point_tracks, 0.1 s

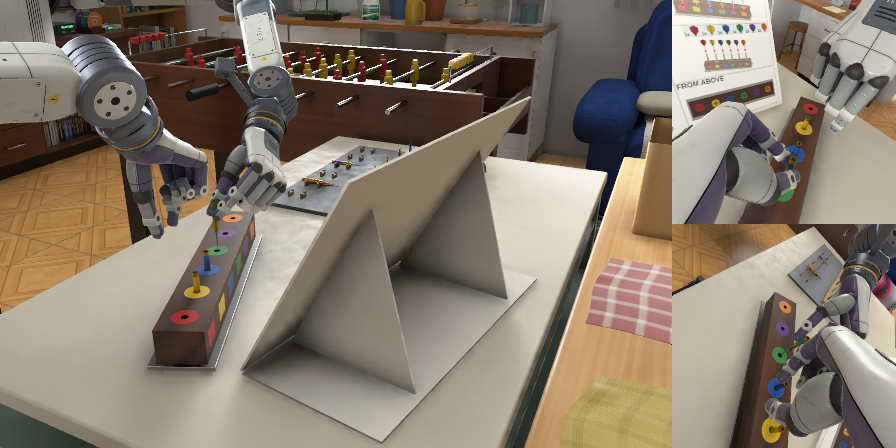R -215 -3 804, 0 92 39, 30 -38 88, 10, tips 15 29 124, 15 64 125, 6 43 74, -10 40 66, -22 39 60. L -164 -20 893, -60 80 -11, -57 -32 76, 0, tips 15 -36 124, 16 -54 126, 7 -43 67, -10 -41 60, -22 -41 54. Base. Camera 448, 0 -92 -40
0: (153.0, 127.3, 0.756)
1: (157.7, 225.1, 0.791)
2: (170.2, 216.2, 0.817)
3: (0.015, 0.029, 0.124)
4: (0.015, 0.064, 0.125)
5: (0.006, 0.043, 0.074)
6: (-0.010, 0.040, 0.066)
7: (-0.022, 0.039, 0.060)
10: (269.6, 141.7, 0.906)
11: (214.4, 206.6, 0.901)
12: (220.6, 211.0, 0.886)
13: (0.015, -0.036, 0.124)
14: (0.016, -0.054, 0.126)
15: (0.007, -0.043, 0.067)
16: (-0.010, -0.041, 0.060)
17: (-0.022, -0.041, 0.054)
base: (0.000, 0.000, 0.000)

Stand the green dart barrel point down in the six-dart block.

0: (153.0, 127.3, 0.756)
1: (157.6, 225.1, 0.791)
2: (170.1, 216.4, 0.816)
6: (-0.010, 0.041, 0.066)
7: (-0.021, 0.039, 0.060)
10: (262.9, 138.2, 0.913)
11: (212.5, 206.2, 0.900)
12: (220.4, 210.2, 0.887)
13: (0.015, -0.043, 0.123)
14: (0.017, -0.047, 0.124)
17: (-0.021, -0.041, 0.054)
